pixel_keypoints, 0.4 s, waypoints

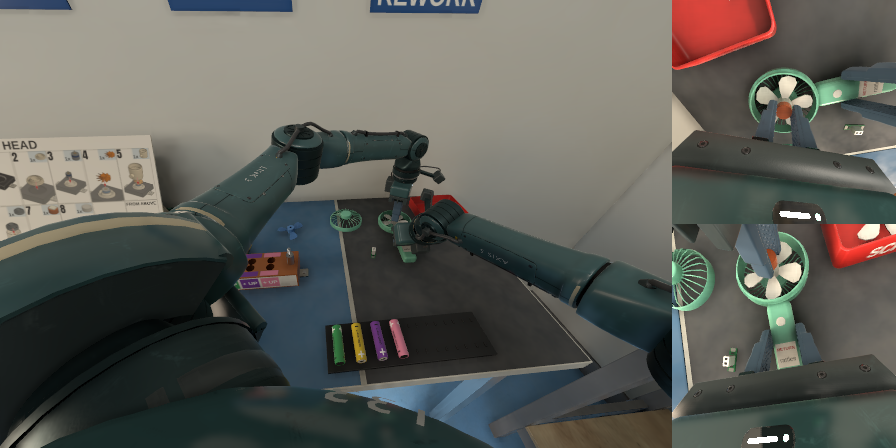R 188 49 614, -4 27 96, 100 -4 5, 33. L 182 -28 674, -1 78 63, -40 58 -71, 21. Base. Head 42 39. Camera 447, 0 -78 -63

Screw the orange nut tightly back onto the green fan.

R584512508562528507569527504 L566432504556486519561483487 B500500500
